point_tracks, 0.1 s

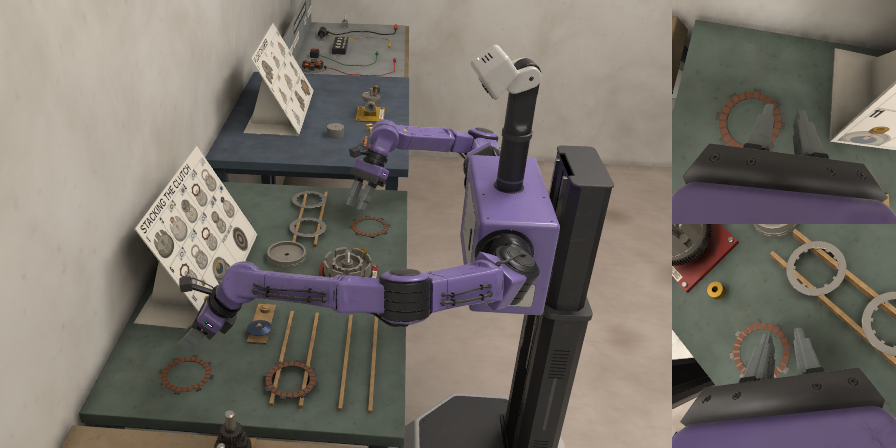R 58 -57 2034, -38 92 5, -76 -35 55, 30. L -315 245 1531, -62 62 49, 16 -51 84, 30. Base. Camera 1065, 1 -85 -52
0: (371.7, 164.2, 2.028)
1: (362.3, 206.0, 2.021)
2: (348.8, 200.2, 2.048)
10: (218.4, 305.6, 1.472)
11: (192.4, 329.4, 1.552)
12: (184.6, 344.5, 1.509)
base: (0.000, 0.000, 0.000)

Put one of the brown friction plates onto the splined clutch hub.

0: (371.4, 167.4, 2.034)
1: (362.0, 209.2, 2.026)
2: (348.5, 203.4, 2.054)
10: (218.4, 305.6, 1.472)
11: (192.3, 329.4, 1.552)
12: (184.6, 344.5, 1.510)
